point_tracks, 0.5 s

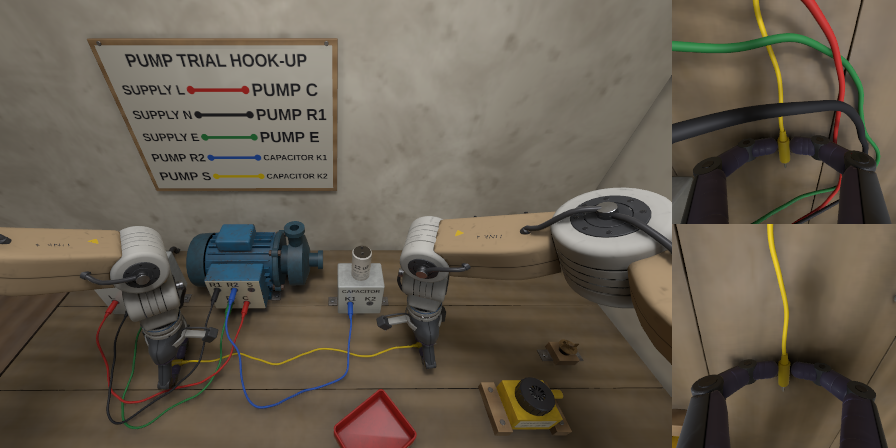R 181 263 640, 15 75 65, -8 -65 76, 12, tips 0 -14 129, 0 15 129. L -319 287 612, -15 76 63, 7 65 -76, 11, tips 0 14 129, 0 -14 130. Base. Head 0 40. Camera 1391, 0 -76 -64
0: (422.1, 315.4, 0.562)
1: (422.1, 353.6, 0.628)
2: (417.7, 339.1, 0.653)
3: (0.000, -0.014, 0.129)
4: (0.000, 0.015, 0.129)
10: (166.3, 332.5, 0.536)
11: (175.7, 371.6, 0.600)
12: (180.8, 356.1, 0.624)
13: (0.000, 0.014, 0.129)
14: (0.000, -0.014, 0.130)
base: (0.000, 0.000, 0.000)
head: (-0.001, 0.699)

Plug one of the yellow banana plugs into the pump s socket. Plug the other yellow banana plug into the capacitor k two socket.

0: (421.8, 316.3, 0.564)
1: (421.0, 351.5, 0.634)
2: (418.3, 342.5, 0.649)
3: (0.000, -0.010, 0.127)
4: (0.000, 0.006, 0.126)
10: (166.8, 333.6, 0.537)
11: (176.9, 369.6, 0.605)
12: (180.2, 359.8, 0.620)
13: (0.000, 0.008, 0.125)
14: (0.000, -0.002, 0.123)
